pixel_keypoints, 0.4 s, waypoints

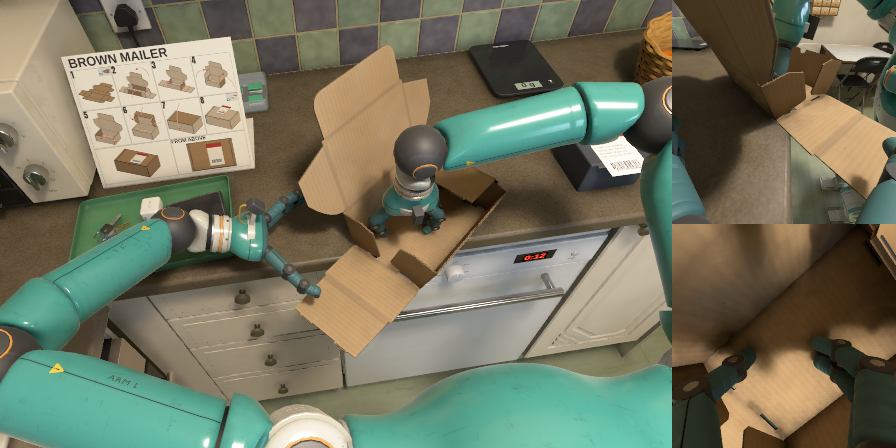R 125 6 814, 5 45 89, 98 -19 5, 60, tips 0 -38 145, 12 37 146, -12 40 147. L -35 28 769, 94 7 33, 15 78 -61, 126, tips 0 102 126, 12 -102 129, -12 -103 128. Base. Camera 1617, -5 -62 -79

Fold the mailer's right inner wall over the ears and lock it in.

R568451513545501517585500504t500499500i500500500m500497500 L413513504487573504477473503t500500500i500499499m500500500 B500500500
